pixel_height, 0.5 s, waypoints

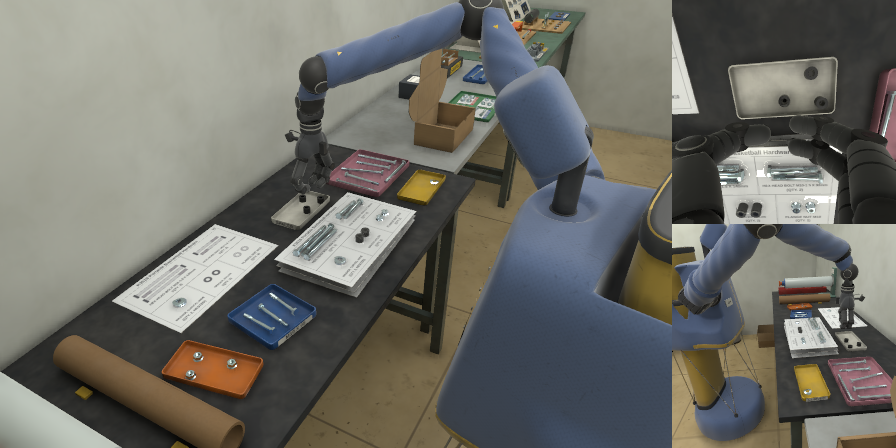R -87 785 1384, -2 100 -1, 59 2 81, 21, tips 0 -27 159, 15 16 160, -15 16 160. Base. Camera 881, -1 55 83, 100 2 0

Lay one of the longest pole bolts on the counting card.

R338170097501487499491t500507499i500499499m500498499 B500500500
